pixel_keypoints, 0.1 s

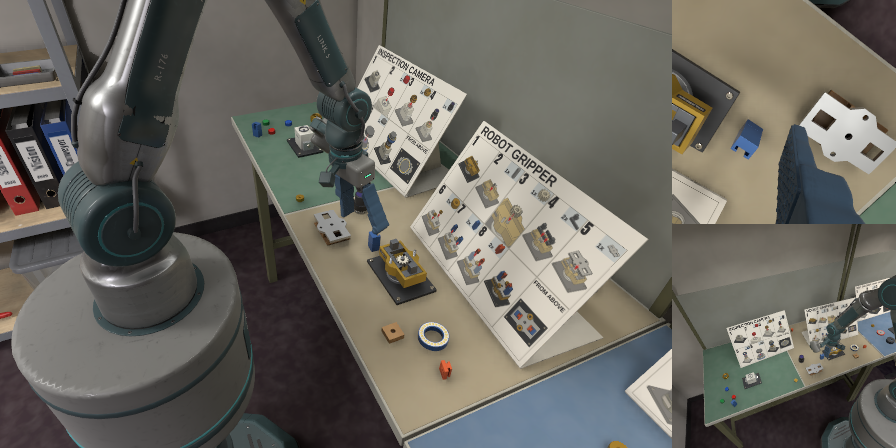R 28 -29 958, 6 74 67, -65 -49 59, 87. Base. Camera 706, 0 -77 -63

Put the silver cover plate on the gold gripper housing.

R498406521523482535479465504
